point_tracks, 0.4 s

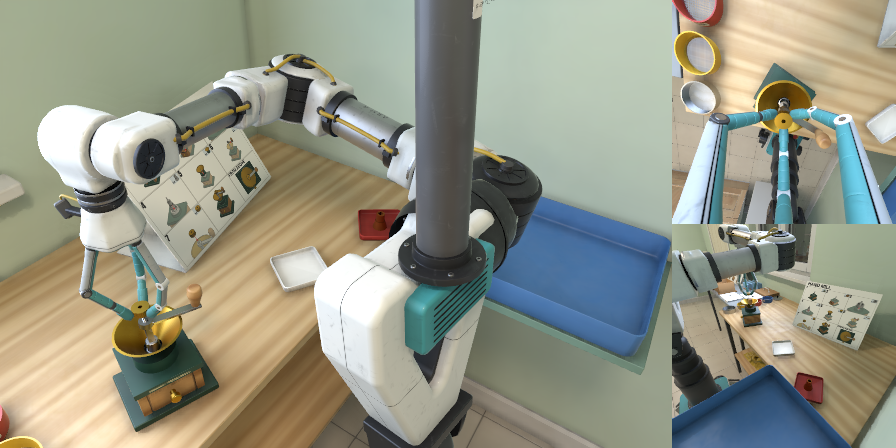R -303 130 792, 0 79 61, 78 -38 50, 22, tips 0 -18 199, 14 9 199, -15 8 199. Base. Camera 788, 0 -79 -61
0: (119.8, 247.9, 0.719)
1: (126.4, 313.1, 0.782)
2: (152.7, 300.4, 0.803)
3: (0.000, -0.018, 0.199)
4: (0.014, 0.009, 0.199)
5: (-0.015, 0.008, 0.199)
base: (0.000, 0.000, 0.000)

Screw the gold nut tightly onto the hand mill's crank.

0: (120.9, 252.8, 0.725)
1: (132.1, 314.9, 0.791)
2: (149.0, 306.7, 0.805)
3: (0.000, -0.008, 0.196)
4: (0.004, 0.002, 0.195)
5: (-0.002, -0.001, 0.194)
